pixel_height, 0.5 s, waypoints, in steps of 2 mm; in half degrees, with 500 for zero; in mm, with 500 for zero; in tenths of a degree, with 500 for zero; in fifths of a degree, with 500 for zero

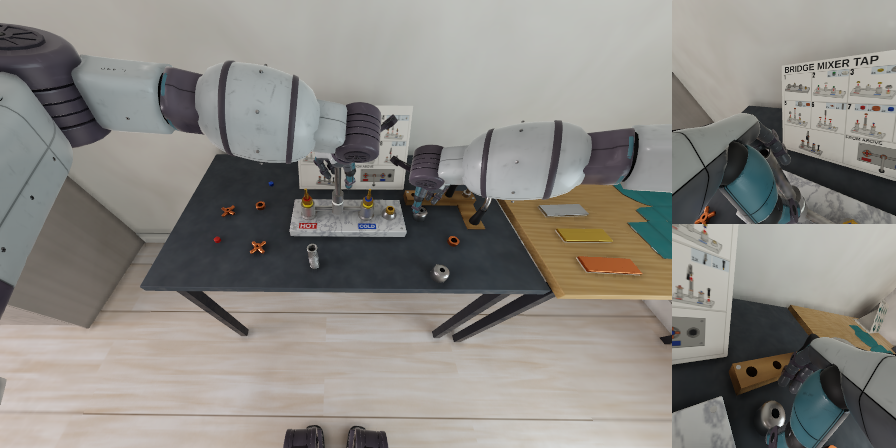R 303 557 531, 1 100 1, 78 -2 62, 60, tips 21 18 153, 34 98 154, 9 99 155. L 9 431 516, 16 97 16, 71 0 -71, 52, tips 21 -22 153, 33 -94 155, 9 -94 155. Base. Head 1 52. Camera 1408, 0 78 62, 100 0 0

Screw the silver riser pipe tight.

R423202426500500500499t500500500i500500500m500500500 L338183477525485478500t500500500i500500500m500500500 B500500500
